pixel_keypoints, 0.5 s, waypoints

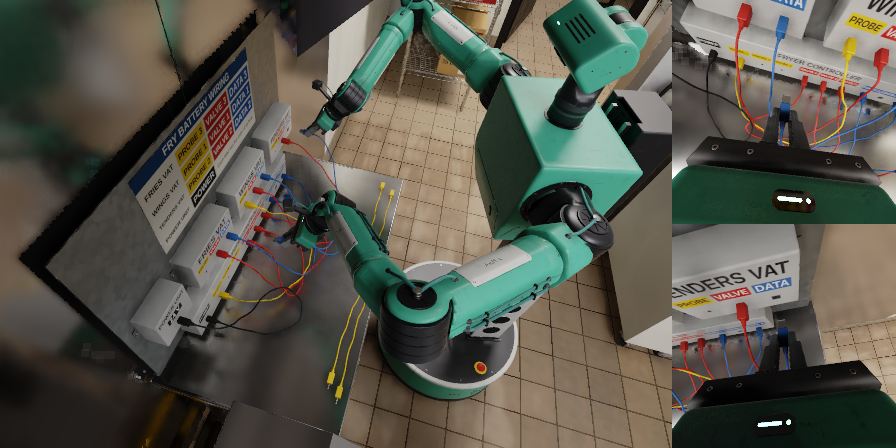R -87 -307 1279, -63 32 71, 29 -75 60, 14. L -132 42 1026, -64 36 68, 19 -78 60, 14. Base. Camera 1043, 5 -61 -79

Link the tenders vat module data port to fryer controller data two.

R485330506462361509464356502 L478492516453509515450518523
